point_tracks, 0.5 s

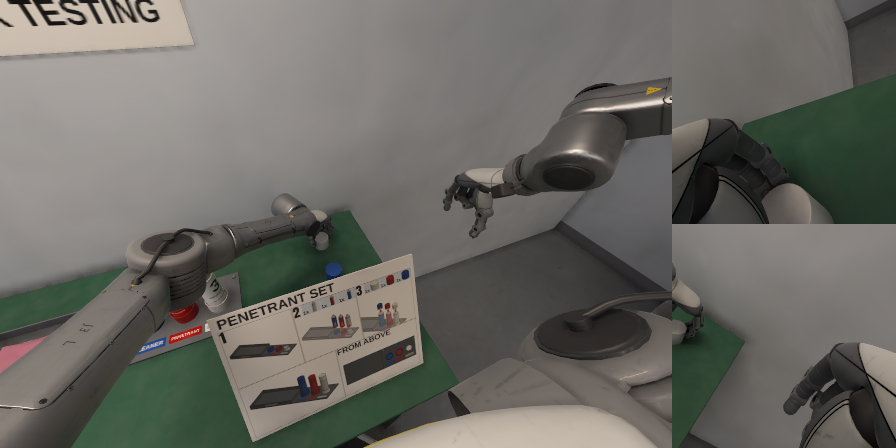R 270 -13 534, 0 71 70, -26 -68 69, 48, tips 11 7 134, 16 95 136, 7 47 80, -11 43 71. L -54 54 884, 0 72 70, -63 54 -56, 46, tips 13 -17 134, 25 -81 136, 6 -78 136, -11 -76 131. Base. Head -22 44. Camera 684, 0 -72 -70
0: (481.4, 169.2, 0.450)
1: (468.3, 227.6, 0.510)
2: (449.4, 207.0, 0.557)
3: (0.011, 0.007, 0.134)
4: (0.016, 0.095, 0.136)
5: (0.007, 0.047, 0.080)
6: (-0.011, 0.043, 0.071)
10: (318.6, 213.2, 0.800)
11: (313.9, 243.3, 0.866)
12: (326.0, 232.7, 0.903)
13: (0.013, -0.017, 0.134)
14: (0.025, -0.081, 0.136)
15: (0.006, -0.078, 0.136)
16: (-0.011, -0.076, 0.131)
base: (0.000, 0.000, 0.000)
head: (-0.383, 0.768)

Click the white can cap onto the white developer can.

0: (481.3, 169.2, 0.450)
1: (468.1, 227.5, 0.511)
2: (449.3, 207.1, 0.557)
3: (0.012, 0.007, 0.134)
10: (317.4, 209.0, 0.784)
11: (314.7, 238.3, 0.854)
12: (323.4, 230.8, 0.880)
13: (0.017, -0.054, 0.125)
14: (0.023, -0.059, 0.131)
15: (0.006, -0.067, 0.133)
16: (-0.011, -0.073, 0.131)
